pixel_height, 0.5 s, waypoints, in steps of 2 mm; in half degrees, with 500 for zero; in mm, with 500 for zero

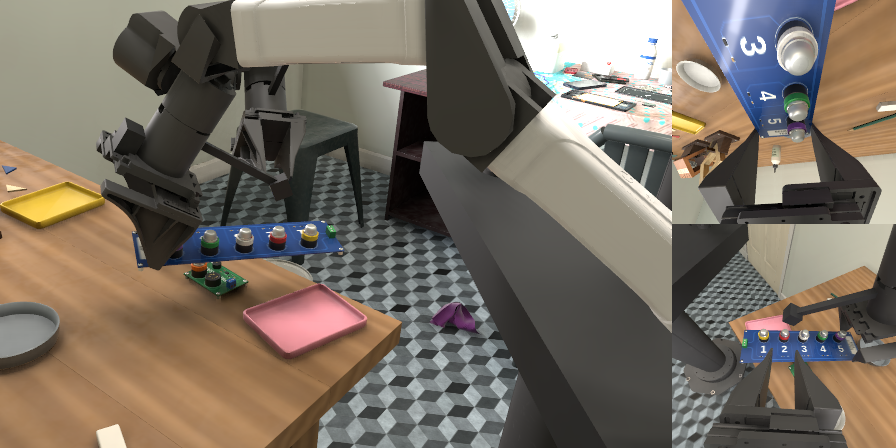R -51 281 697, 13 63 -77, -96 -11 -25, 30. L -176 337 598, -51 85 -11, 36 10 -93, 69. Camera 1212, 3 45 89, 100 -8 0

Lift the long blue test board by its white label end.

R276169465 L156241437500491499490
